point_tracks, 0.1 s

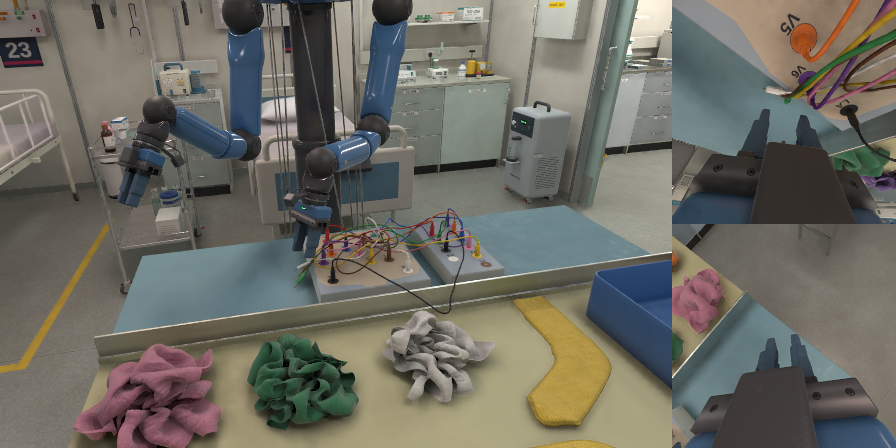R -482 -55 1046, -28 95 -13, -86 -19 47, 21. L -81 65 1137, -21 95 21, 66 30 -69, 40. Base. Camera 630, -3 -91 -42
0: (144.4, 151.0, 1.061)
1: (133.2, 200.6, 1.037)
2: (121.7, 197.8, 1.056)
10: (312.2, 203.0, 1.112)
11: (310.2, 252.9, 1.117)
12: (295.7, 244.9, 1.158)
base: (0.000, 0.000, 0.000)

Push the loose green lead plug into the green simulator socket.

0: (144.5, 150.7, 1.062)
1: (133.3, 200.4, 1.037)
2: (121.8, 197.5, 1.056)
10: (312.8, 204.4, 1.106)
11: (310.9, 254.6, 1.111)
12: (296.3, 246.6, 1.152)
